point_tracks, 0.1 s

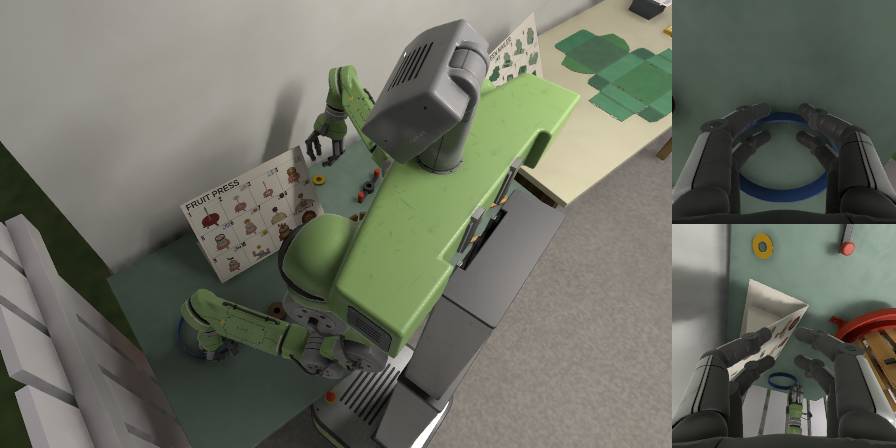R -42 -202 1374, -25 70 67, 85 49 -19, 23, tips 19 -21 146, 18 19 146, -18 19 145, -18 -19 145. L -309 338 1255, 0 56 83, -72 58 -39, 30, tips 19 23 147, 18 -23 147, -18 -23 147, -18 23 147. Base. Camera 1220, 0 -56 -83
0: (330.9, 123.0, 1.294)
1: (315.3, 153.3, 1.378)
2: (327.4, 159.8, 1.370)
3: (0.019, -0.021, 0.146)
4: (0.018, 0.019, 0.146)
5: (-0.018, 0.019, 0.145)
6: (-0.018, -0.019, 0.145)
10: (214.2, 329.2, 1.156)
11: (216.3, 351.2, 1.246)
12: (230.9, 338.9, 1.265)
13: (0.019, 0.023, 0.147)
14: (0.018, -0.023, 0.147)
15: (-0.018, -0.023, 0.147)
16: (-0.018, 0.023, 0.147)
base: (0.000, 0.000, 0.000)

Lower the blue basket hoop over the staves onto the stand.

0: (315.7, 135.9, 1.268)
1: (299.6, 163.4, 1.358)
2: (313.5, 171.7, 1.350)
3: (0.019, -0.022, 0.147)
4: (0.018, 0.023, 0.147)
5: (-0.018, 0.022, 0.146)
6: (-0.018, -0.022, 0.146)
10: (211.7, 326.9, 1.145)
11: (213.8, 349.0, 1.235)
12: (228.7, 337.0, 1.254)
15: (-0.018, -0.024, 0.147)
